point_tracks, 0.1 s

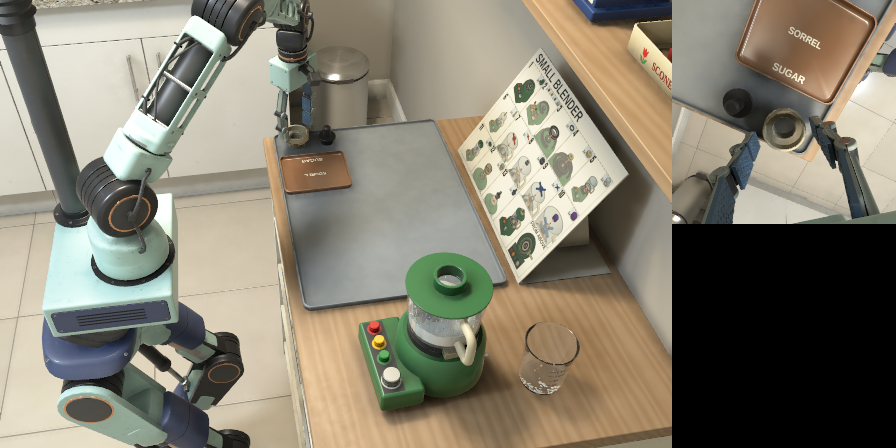R -93 -229 1696, 0 72 69, -63 53 -56, 71. Base. Camera 1080, 0 -72 -70
0: (293.0, 79.5, 1.613)
1: (307.7, 115.2, 1.722)
2: (281.6, 133.1, 1.671)
base: (0.000, 0.000, 0.000)

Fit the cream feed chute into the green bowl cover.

0: (293.2, 84.3, 1.620)
1: (307.9, 119.4, 1.729)
2: (281.9, 137.5, 1.678)
